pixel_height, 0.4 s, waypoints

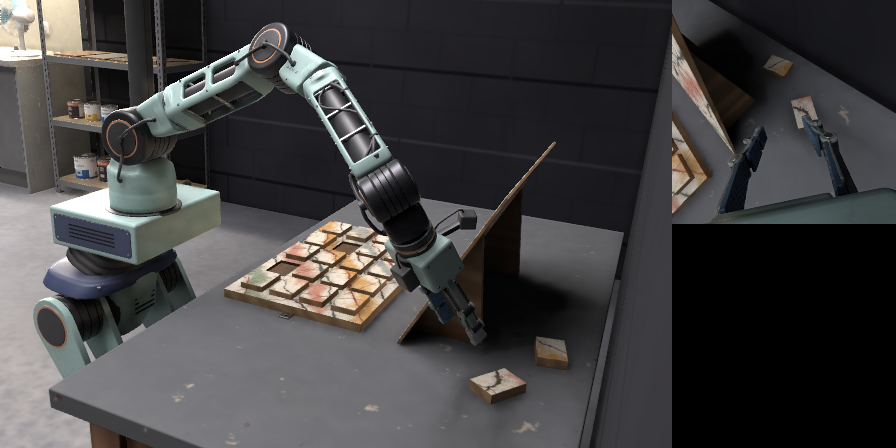R 213 482 934, 47 83 29, 51 1 -86, 64. Base. Camera 599, 1 33 94, 100 -4 0

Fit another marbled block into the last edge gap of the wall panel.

R497359059499502499500 B500500500
